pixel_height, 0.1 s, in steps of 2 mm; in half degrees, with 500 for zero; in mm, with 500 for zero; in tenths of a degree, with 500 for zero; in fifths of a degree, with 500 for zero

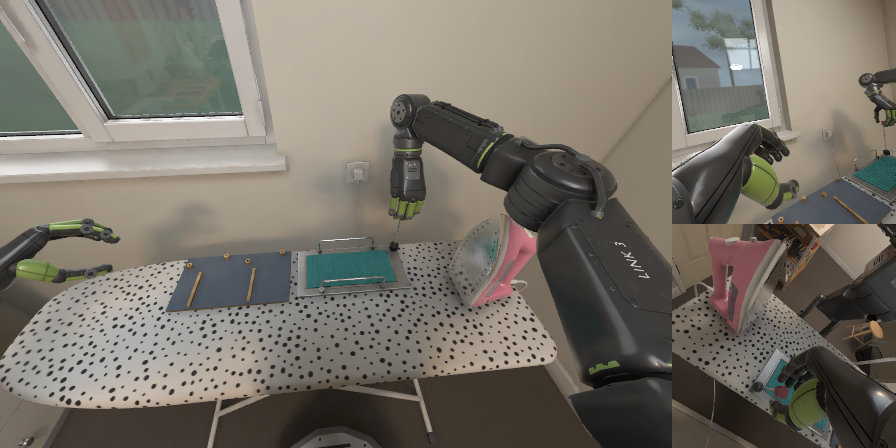R 174 393 486, -3 95 30, 11 30 -95, 27, tips 15 26 124, 21 68 125, 4 68 125, -13 68 122, -27 70 109. L -409 336 282, 64 63 44, -6 60 -79, 36, tips 15 -22 124, 21 -73 126, 4 -72 125, -13 -73 121, -28 -75 109. Base. Head -6 43. Camera 1432, 0 68 73, 100 0 0

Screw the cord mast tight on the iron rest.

R403205520500500500497t500502500i500497500m500496500r500496500l500497500 L105252548500500500501t500500500i500501499m500500500l500500500 B500500500 E499500
